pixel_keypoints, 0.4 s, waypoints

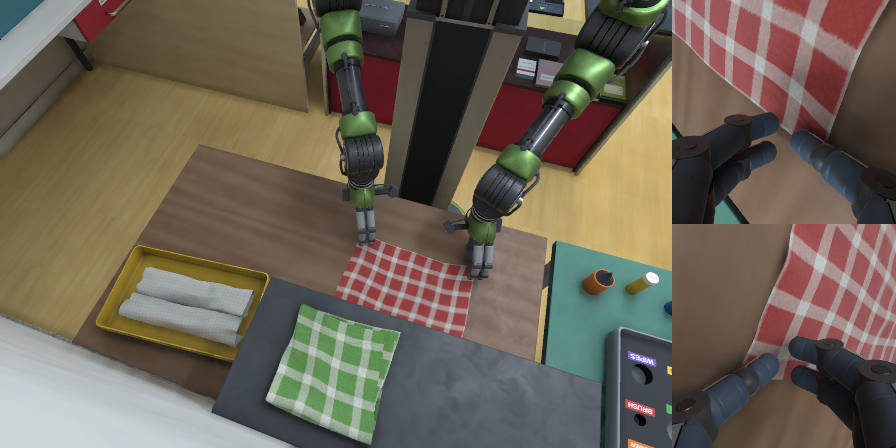R 71 33 984, 9 91 40, 9 39 -92, 7, tips 0 -12 145, 12 12 146, -12 12 147. L 323 109 934, 0 92 39, 3 -39 92, 8, tips 0 13 145, 12 -12 146, -12 -12 147. Base. Camera 902, -2 -48 -88

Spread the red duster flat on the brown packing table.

R528424525531489527533497521t500494502i500500500m500500500 L643470527636536528641546522t500504502i500500500m500499500 B500500500
